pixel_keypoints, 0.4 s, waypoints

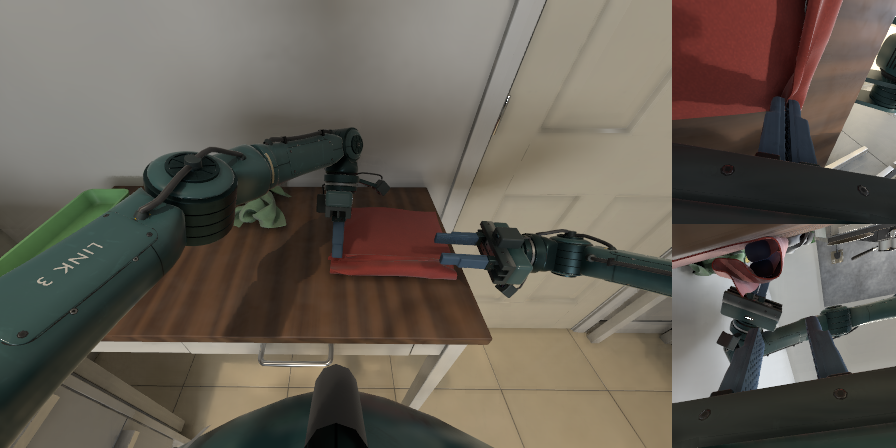R 196 44 479, -100 -5 7, -9 66 -75, 40. L 3 55 538, -5 99 13, -7 13 -99, 2. Base. Head 0 42. Camera 1278, 0 -74 -67

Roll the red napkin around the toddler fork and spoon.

R668553534598530532605566534 L504450503499542495501537506 B500500500 E500502
